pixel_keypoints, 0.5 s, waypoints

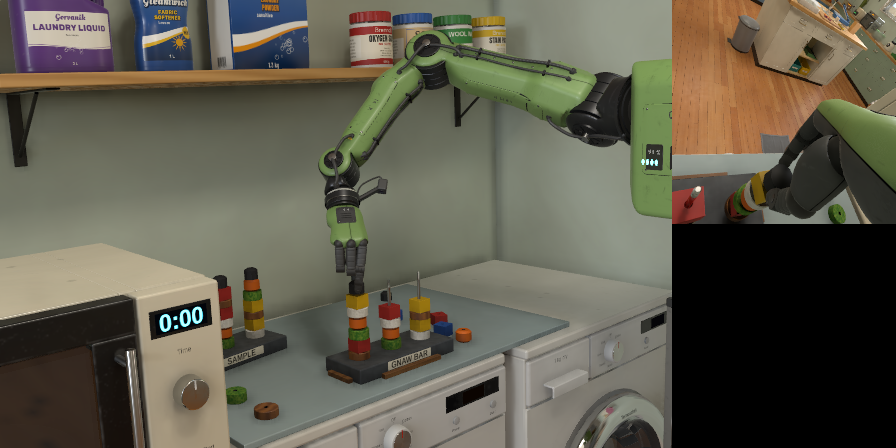R 38 105 1329, 5 99 16, 7 16 -98, 15, tips 14 25 124, 15 66 126, 7 44 70, -10 41 62. Base. Camera 508, -5 -98 -17

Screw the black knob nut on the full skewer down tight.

R517487500519582497521588502t482505500i517495499m500500500r500500500 B500500500
